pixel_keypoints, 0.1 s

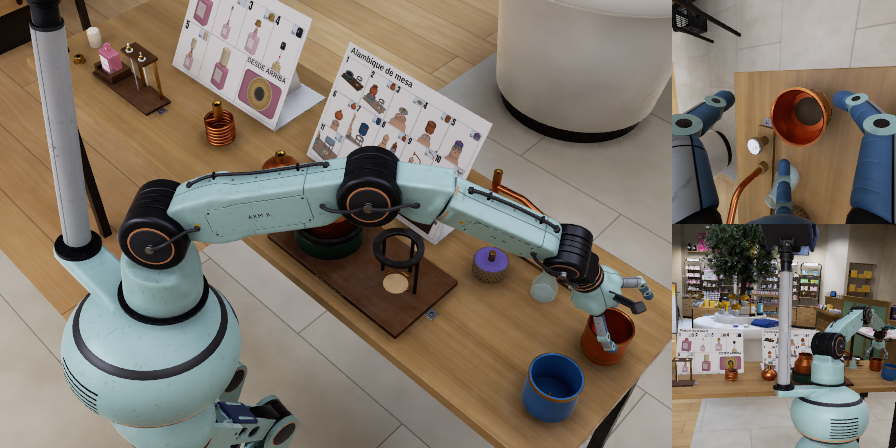R 521 166 1456, 55 48 69, -80 53 28, 120, tips 0 -68 147, 59 34 146, -59 34 146. Base. Camera 1307, 0 -68 -73

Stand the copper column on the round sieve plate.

R757592502811608500745658502t500500500i500500500m500500500 B500500500
